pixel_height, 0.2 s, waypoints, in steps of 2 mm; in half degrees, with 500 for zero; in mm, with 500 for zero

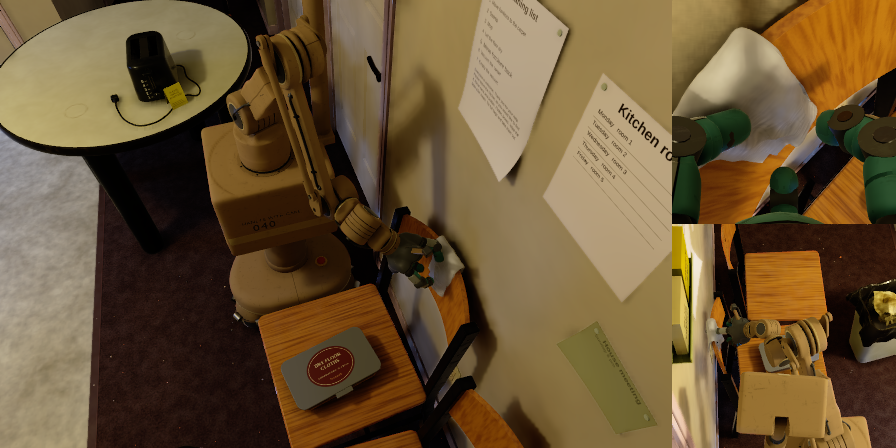R 187 976 613, 74 65 -14, -63 62 -46, 50, tips 0 -36 119, 30 18 119, -31 18 120. Camera 1804, -3 79 61, 100 4 0

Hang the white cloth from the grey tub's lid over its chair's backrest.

R403261429500501500507t500496500i504502500m496502500
